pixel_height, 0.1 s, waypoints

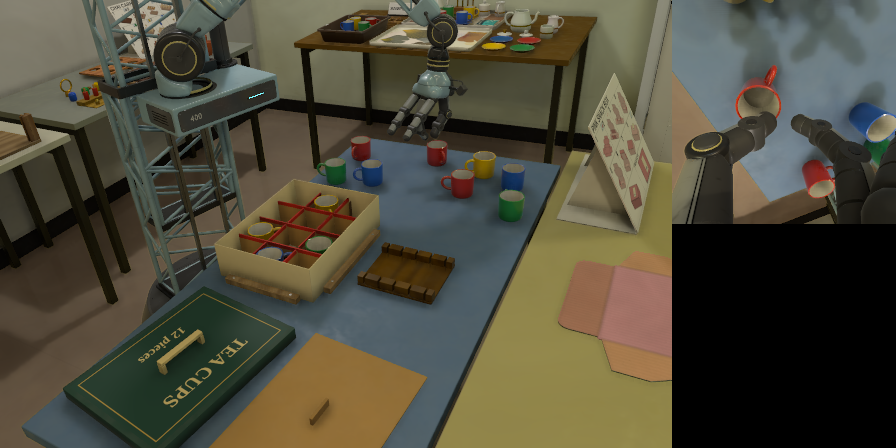R 218 659 1540, -13 99 -11, -77 -17 -62, 15, tips 0 -20 176, 30 124 157, 0 18 178, -30 125 156. Base. Camera 767, -4 52 85, 100 8 0

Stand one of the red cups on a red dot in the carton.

R429131108500500500501t500501500i500500500m500500500r500500500 B500500500
